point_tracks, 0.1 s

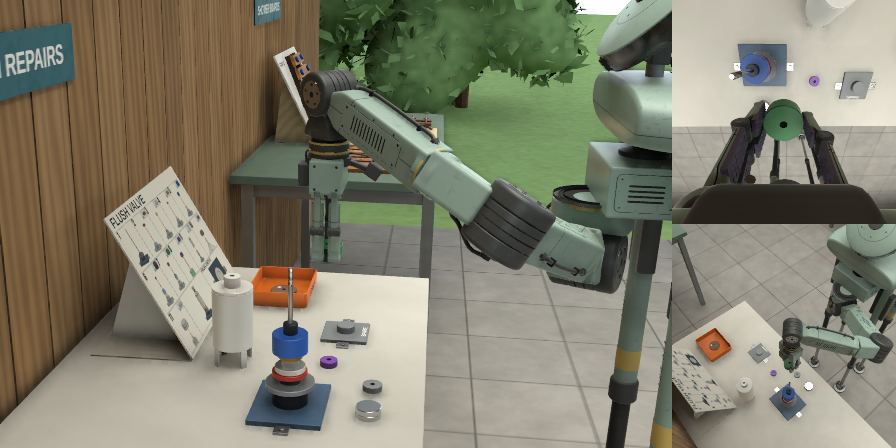R -13 33 1366, -1 96 30, 12 -29 95, 46. Base. Camera 691, 2 -96 -29
0: (327.9, 171.4, 1.331)
1: (324.6, 250.2, 1.335)
2: (329.8, 237.4, 1.397)
base: (0.000, 0.000, 0.000)

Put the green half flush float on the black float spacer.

0: (305.6, 162.5, 1.294)
1: (302.4, 242.6, 1.302)
2: (307.9, 231.9, 1.356)
